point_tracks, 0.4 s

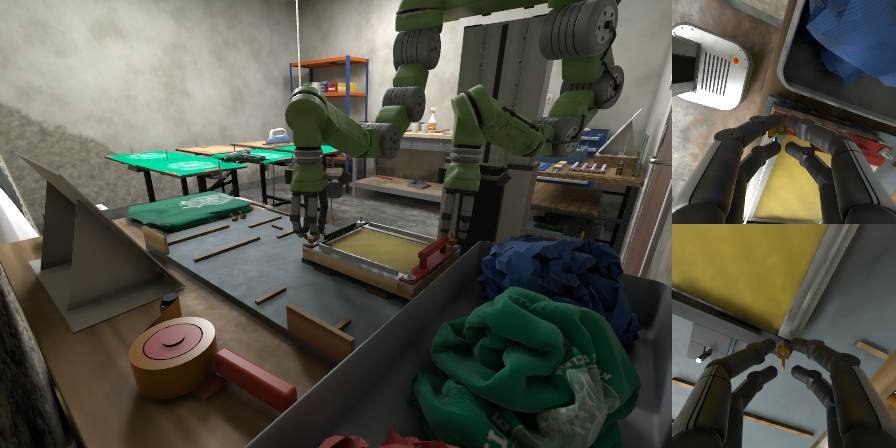R -56 13 733, 0 94 33, -25 32 -91, 15, tips 18 -16 147, 18 15 147, -18 16 146, -18 -16 147. L 259 16 716, -6 96 26, -38 22 -90, 3, tips 18 9 147, 18 -9 147, -18 -11 147, -18 9 147. Base. Camera 356, -1 -94 -33
0: (308.3, 175.8, 0.694)
1: (312.4, 226.3, 0.750)
2: (307.4, 231.6, 0.717)
3: (0.018, -0.016, 0.147)
4: (0.018, 0.015, 0.147)
5: (-0.018, 0.016, 0.146)
6: (-0.018, -0.016, 0.147)
10: (461.6, 175.5, 0.685)
11: (452.8, 231.7, 0.706)
12: (453.3, 229.2, 0.726)
13: (0.018, 0.009, 0.147)
14: (0.018, -0.009, 0.147)
15: (-0.018, -0.011, 0.147)
16: (-0.018, 0.009, 0.147)
base: (0.000, 0.000, 0.000)

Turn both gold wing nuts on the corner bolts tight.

0: (307.7, 172.0, 0.691)
1: (307.4, 223.8, 0.741)
2: (312.4, 226.9, 0.722)
3: (0.018, -0.011, 0.147)
4: (0.018, 0.010, 0.147)
5: (-0.018, 0.012, 0.146)
6: (-0.018, -0.009, 0.147)
10: (461.4, 174.3, 0.685)
11: (453.4, 230.7, 0.705)
12: (452.7, 228.0, 0.726)
13: (0.018, 0.010, 0.146)
14: (0.018, -0.010, 0.146)
15: (-0.018, -0.010, 0.147)
16: (-0.018, 0.010, 0.147)
